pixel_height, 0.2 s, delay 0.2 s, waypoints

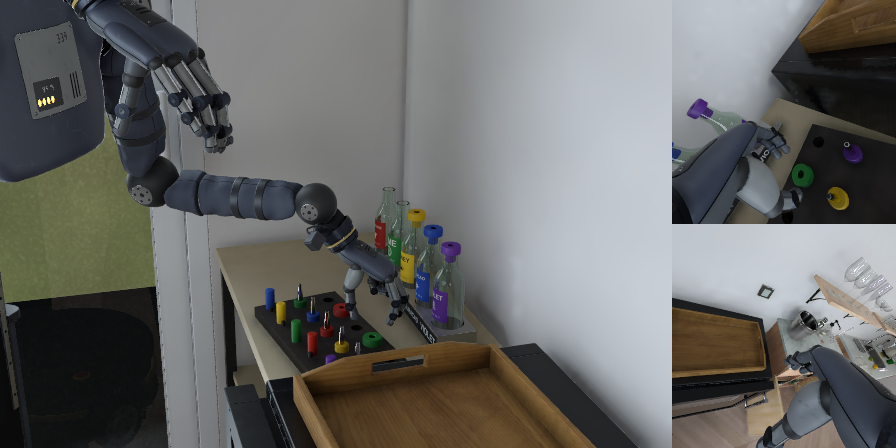R -168 253 913, 0 100 0, 93 0 -36, 96, tips 15 -12 123, 21 106 124, 4 106 125, -13 107 122, -28 104 102. L 64 742 1466, 0 100 0, -98 0 19, 48, tips 15 -15 124, 24 -78 125, 6 -78 125, -10 -40 66, -22 -40 59. Base. Camera 819, 0 36 93, 100 0 0

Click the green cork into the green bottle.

R169129565 L372317071500499500500t500501500i501500500m500500500r500499499l500500500 B500500500
